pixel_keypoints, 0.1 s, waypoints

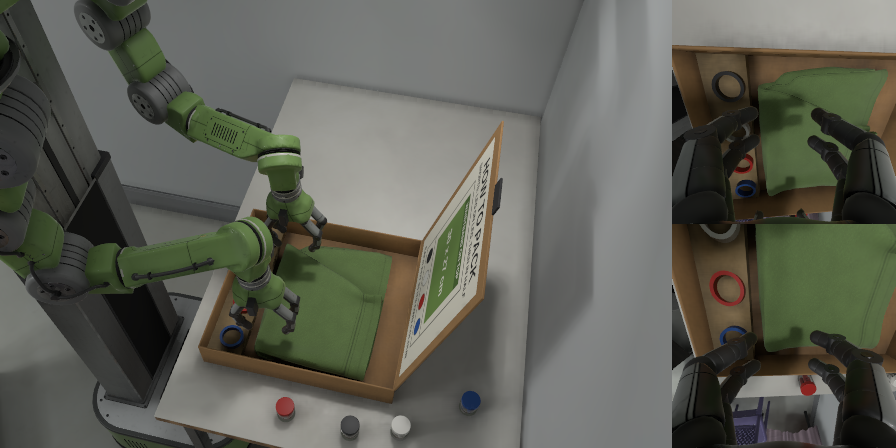R -131 184 1242, 8 60 79, 98 9 -16, 59, tips 18 -37 147, 18 37 147, -18 37 146, -18 -37 147. L -83 29 1358, 8 61 79, 97 14 -21, 59, tips 19 38 147, 18 -37 146, -18 -37 147, -18 37 147. Base. Camera 1220, 0 -60 -80

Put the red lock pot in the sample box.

R429593503418638503460644503t500500500i500501500m500500500r500499500 L460468503482524503450518502i500499500m500499500r500501500 B545507500
